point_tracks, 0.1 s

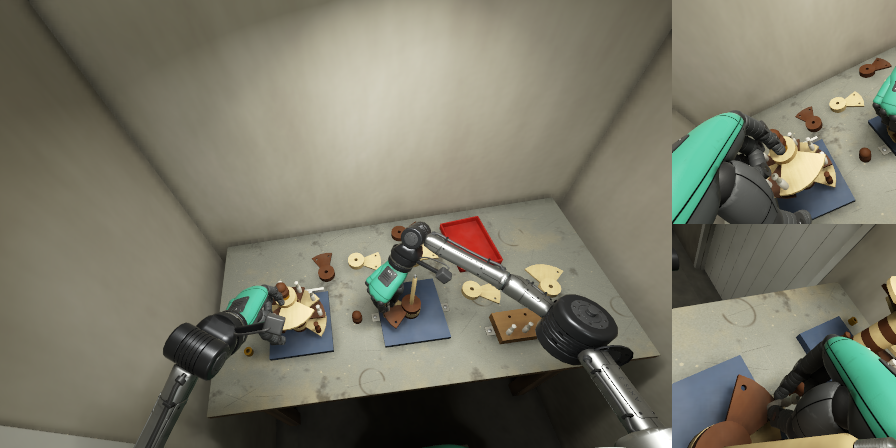R 134 211 848, 15 62 77, -79 54 -28, 0, tips 15 36 124, 16 56 125, 7 45 63, -10 42 56, -22 41 51. L -108 185 641, 37 54 76, 12 78 -61, 41, tips 15 -8 124, 15 -85 125, 6 -44 74, -10 -40 66, -22 -39 59. Base. Camera 1741, -12 -61 -79
0: (385.7, 282.5, 0.756)
1: (390.0, 302.8, 0.851)
2: (384.2, 307.5, 0.845)
3: (0.015, 0.036, 0.124)
4: (0.016, 0.056, 0.125)
5: (0.007, 0.045, 0.063)
6: (-0.010, 0.042, 0.056)
7: (-0.022, 0.041, 0.051)
10: (243.2, 295.1, 0.550)
11: (279.4, 333.8, 0.622)
12: (278.9, 303.5, 0.660)
13: (0.015, -0.008, 0.124)
14: (0.015, -0.085, 0.125)
15: (0.006, -0.044, 0.074)
16: (-0.010, -0.040, 0.066)
17: (-0.022, -0.039, 0.059)
base: (0.000, 0.000, 0.000)

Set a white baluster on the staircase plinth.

0: (385.7, 283.3, 0.759)
1: (390.0, 303.4, 0.854)
2: (384.1, 308.1, 0.848)
3: (0.017, 0.050, 0.120)
4: (0.018, 0.043, 0.120)
6: (-0.011, 0.043, 0.056)
7: (-0.021, 0.041, 0.051)
10: (243.2, 295.1, 0.550)
11: (279.4, 333.9, 0.622)
12: (278.9, 303.4, 0.660)
15: (0.006, -0.044, 0.075)
17: (-0.021, -0.039, 0.059)
